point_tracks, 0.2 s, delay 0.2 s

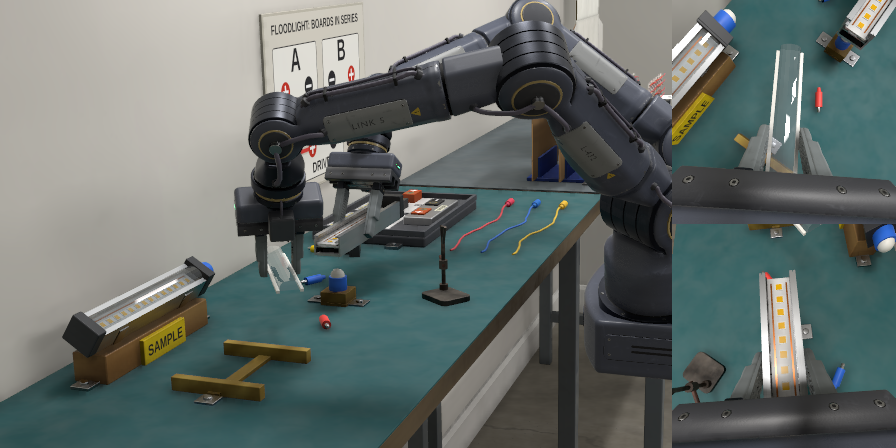R 27 7 1756, -17 94 -29, -92 -5 39, 42. L -76 55 1513, -2 78 63, 99 -8 13, 33. Base. Camera 1409, -4 -97 -23
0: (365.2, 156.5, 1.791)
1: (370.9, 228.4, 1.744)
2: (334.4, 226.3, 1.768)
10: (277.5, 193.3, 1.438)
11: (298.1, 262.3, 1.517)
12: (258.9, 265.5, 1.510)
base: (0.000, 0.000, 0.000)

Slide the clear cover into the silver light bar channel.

0: (365.0, 156.1, 1.790)
1: (369.1, 228.0, 1.745)
2: (336.1, 226.1, 1.767)
10: (263.3, 191.8, 1.463)
11: (303.7, 258.1, 1.531)
12: (270.0, 255.9, 1.550)
